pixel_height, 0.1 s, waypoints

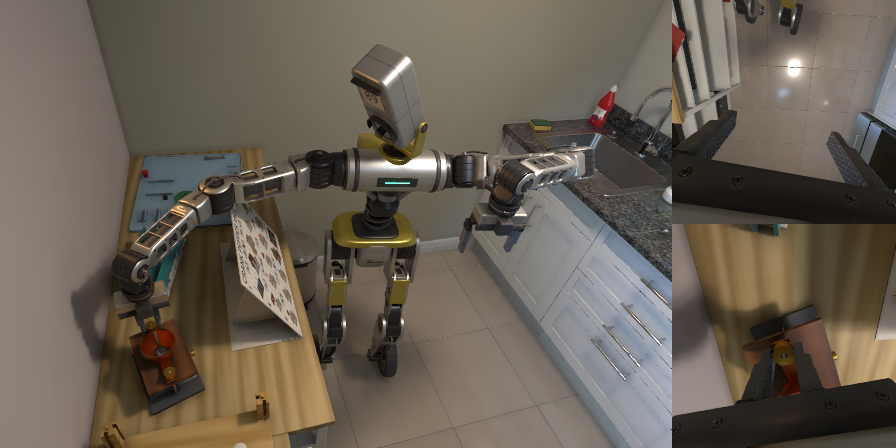R -388 923 636, 0 100 0, 90 0 43, 24. L 429 703 757, 0 100 0, 100 0 10, 110. Base. Camera 1047, 5 66 75, 100 -8 0

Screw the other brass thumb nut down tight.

R149323124500568500497 L484245343 B500500500
